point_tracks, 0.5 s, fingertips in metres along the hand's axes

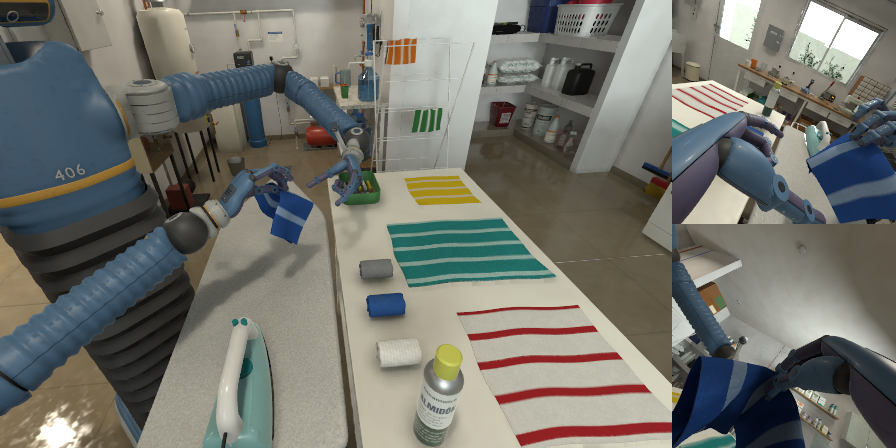R -134 -82 789, 75 -2 66, 27 -91 -33, 2, tips 18 33 144, 23 51 142, 6 49 142, -10 80 137. L -32 -84 881, -72 65 -24, -61 -42 67, 80, tips 15 24 140, 15 -108 142, 7 -34 80, -9 -32 71. Camera 1514, -3 -83 -55
0: (232.4, 186.8, 0.709)
1: (278.8, 193.5, 0.792)
2: (280.7, 185.1, 0.785)
3 thumb: (0.018, 0.033, 0.144)
4 index: (0.023, 0.051, 0.142)
5 middle: (0.006, 0.049, 0.142)
6 ring: (-0.010, 0.080, 0.137)
10: (354.2, 164.9, 0.910)
11: (312.7, 185.5, 0.915)
12: (334.4, 198.7, 0.847)
13 thumb: (0.015, 0.024, 0.140)
14 index: (0.015, -0.108, 0.142)
15 middle: (0.007, -0.034, 0.080)
16 ring: (-0.009, -0.032, 0.071)

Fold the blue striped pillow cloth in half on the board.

0: (232.4, 186.4, 0.709)
1: (278.9, 192.9, 0.792)
2: (280.6, 185.0, 0.786)
3 thumb: (0.018, 0.036, 0.143)
4 index: (0.022, 0.047, 0.140)
5 middle: (0.006, 0.046, 0.140)
10: (351.5, 174.0, 0.918)
11: (309.1, 192.2, 0.916)
12: (330.5, 206.0, 0.849)
15 middle: (0.006, -0.034, 0.081)
